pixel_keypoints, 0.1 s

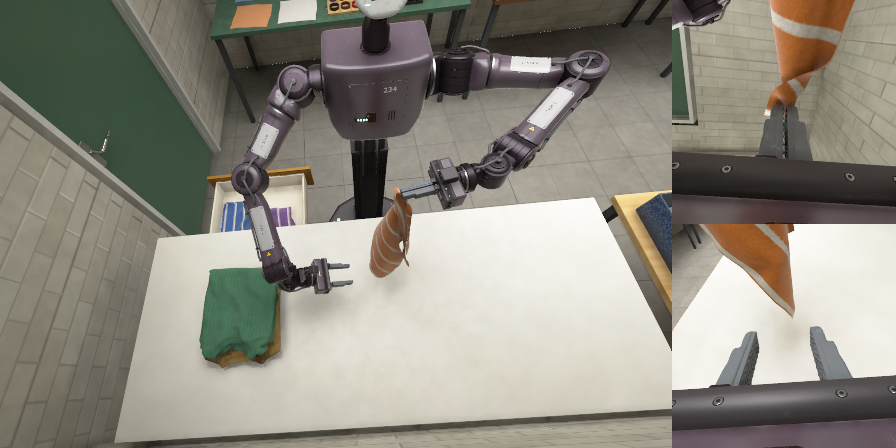R 40 175 1100, 94 -1 33, 17 87 -46, 49. L 166 -72 746, -97 25 3, 21 88 -42, 2. Base. Camera 2014, -9 -45 -89

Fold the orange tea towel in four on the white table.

R477577500 L618434500569457502567449498
